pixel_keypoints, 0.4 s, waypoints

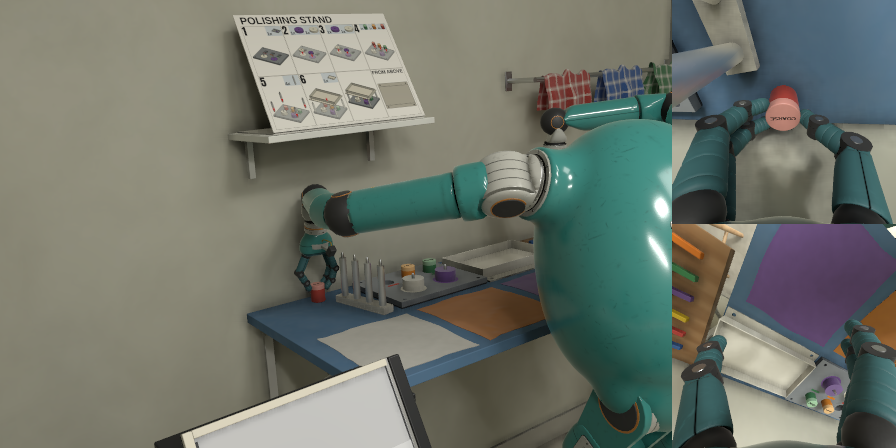R 587 -39 1758, 7 98 21, -39 22 -89, 126, tips 0 -75 146, 12 74 147, -12 74 147. L -50 157 1714, 0 94 33, -86 17 -49, 29, tips 0 24 145, 12 -23 147, -12 -22 147. Base. Camera 558, -7 -97 -21

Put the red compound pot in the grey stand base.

R716411500719469500713485500 L480504497475571499486567495t500489497i500511497m500508498 B500500500
